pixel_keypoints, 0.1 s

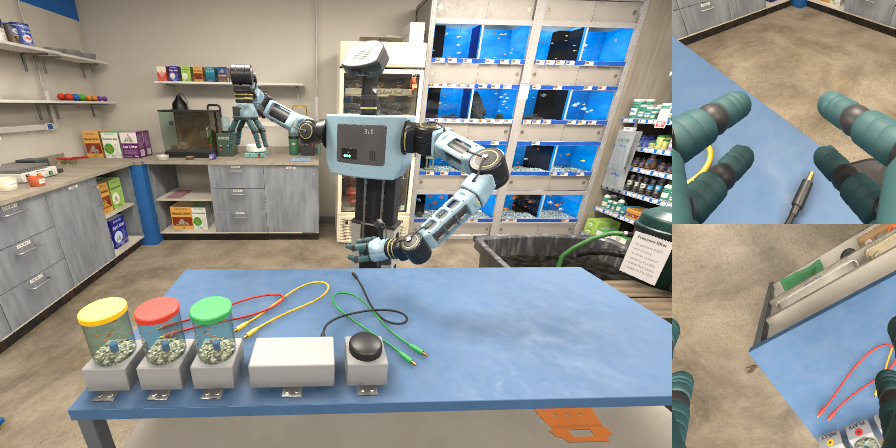R -317 -292 1124, -1 94 35, 88 18 -43, 112, tips 19 -66 131, 19 66 131, -19 66 131, -19 -66 131. L 65 82 1011, -70 7 71, 68 -24 69, 36, tips 19 26 131, 19 -26 131, -19 -27 132, -19 27 132. Base. Camera 1411, 1 -94 -35

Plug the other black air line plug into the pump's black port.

R409325500398376500426379500t500500500i500500500m500500500r500500500 L542544497525537508513542524i500501500m500500500r500500500 B500500500
